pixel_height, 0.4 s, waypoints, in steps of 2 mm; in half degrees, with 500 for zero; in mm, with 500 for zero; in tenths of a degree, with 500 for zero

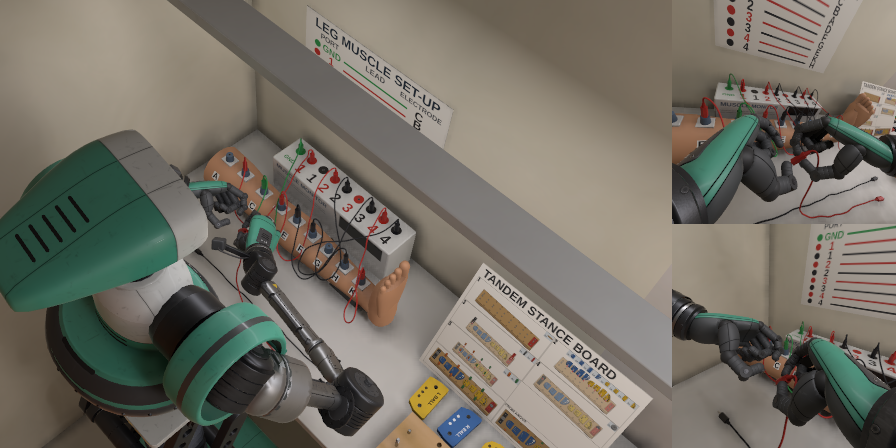R -135 1424 994, -43 76 49, 42 -31 85, 1, tips 18 34 107, 19 55 109, 7 44 67, -10 40 59, -21 39 54. L -152 1412 1010, 58 58 -58, -71 0 -70, 12, tips 17 -28 107, 17 -66 107, 7 -44 73, -10 -41 63, -21 -39 57. Base. Camera 2420, 5 81 58, 100 -6 0

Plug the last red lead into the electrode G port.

R249227502496500494499t502521487i505478484m500501496r500501498l500501499 L237219507505505499500t500500500i500499500m500500501r500500502l500500501 B500500500
